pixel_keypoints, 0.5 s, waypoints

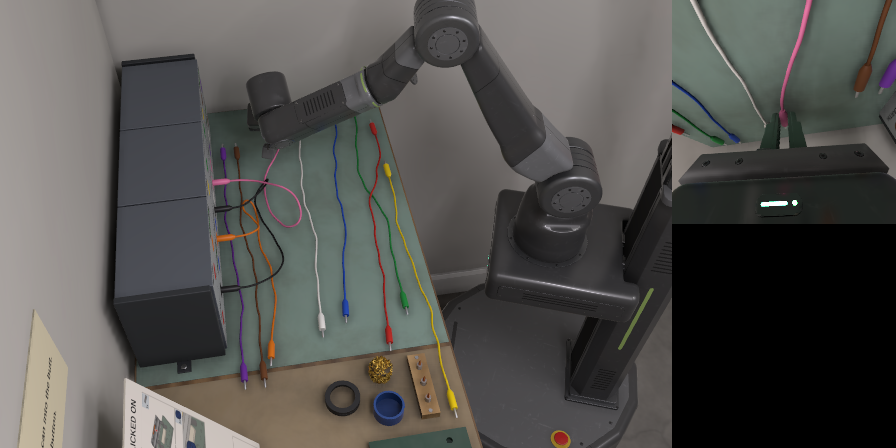R -119 -199 1606, 2 18 98, -100 0 2, 11. Base. Camera 1130, -1 -64 -77

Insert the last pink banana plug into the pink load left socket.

R445325466441354468432359463 B500500500
